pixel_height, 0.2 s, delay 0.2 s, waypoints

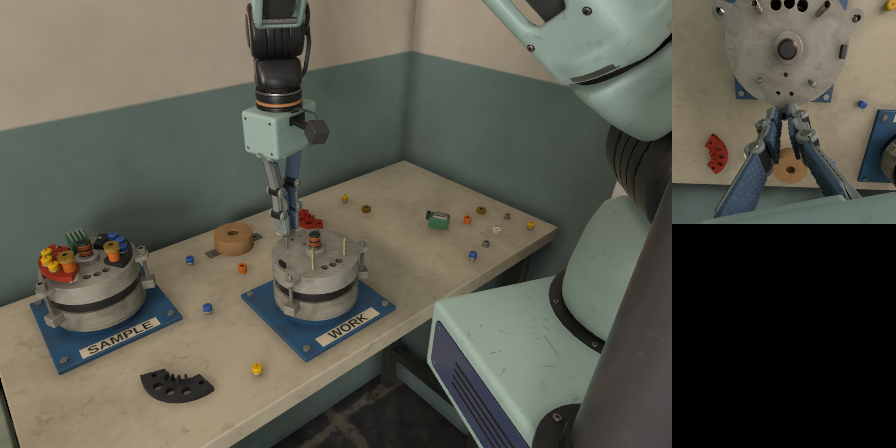R -78 390 661, 0 100 0, -55 0 -84, 10. Base. Camera 513, 0 52 86, 100 0 0

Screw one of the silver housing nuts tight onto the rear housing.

R285218123500499500508 B500500500
